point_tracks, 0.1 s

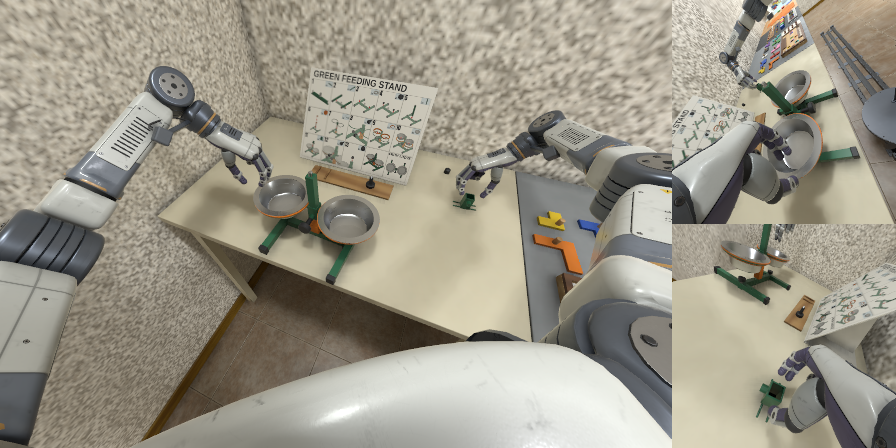R 420 -99 713, -7 78 62, -95 -24 19, 45, tips 15 17 124, 24 77 126, 6 77 126, -10 40 66, -21 39 60. L -208 -111 579, 0 61 79, -100 -2 1, 30, tips 15 -24 125, 24 -70 125, 7 -70 125, -10 -40 66, -21 -39 60. Base. Head -16 52. Camera 1415, 0 -61 -79
0: (491.0, 153.0, 0.639)
1: (483.3, 193.2, 0.707)
2: (460.6, 188.6, 0.719)
3: (0.015, 0.017, 0.124)
4: (0.024, 0.077, 0.126)
5: (0.006, 0.077, 0.126)
6: (-0.010, 0.040, 0.066)
7: (-0.021, 0.039, 0.060)
10: (235.1, 134.5, 0.484)
11: (241.3, 178.4, 0.579)
12: (261.4, 178.8, 0.579)
13: (0.015, -0.024, 0.125)
14: (0.024, -0.070, 0.125)
15: (0.007, -0.070, 0.125)
16: (-0.010, -0.040, 0.066)
17: (-0.021, -0.039, 0.060)
base: (0.000, 0.000, 0.000)
head: (-0.284, 0.913)

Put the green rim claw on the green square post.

0: (488.6, 157.2, 0.648)
1: (480.9, 196.5, 0.717)
2: (458.6, 191.8, 0.729)
3: (0.015, 0.016, 0.124)
7: (-0.021, 0.039, 0.059)
10: (235.1, 134.7, 0.484)
11: (241.3, 178.5, 0.579)
12: (261.3, 178.9, 0.578)
